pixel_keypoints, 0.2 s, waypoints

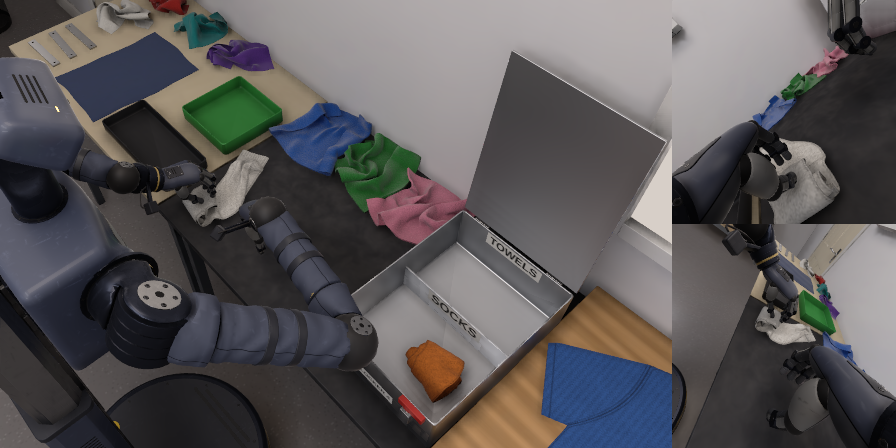R -182 32 1429, 2 61 79, -40 -72 57, 50, tips 15 14 124, 21 80 125, 4 79 125, -13 80 121, -28 82 109. L -328 -70 1584, 31 44 84, -81 58 0, 17, tips 15 -31 124, 21 -63 125, 4 -63 125, -12 -58 122, -28 -60 109. Base. Camera 2062, -1 -61 -79

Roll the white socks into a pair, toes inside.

R413469500424539499413502502t500499500m500500500r500500500l500499500 L345420500361464499376449500t500506500i500495500m500494500r500489500l500491500 B500500500
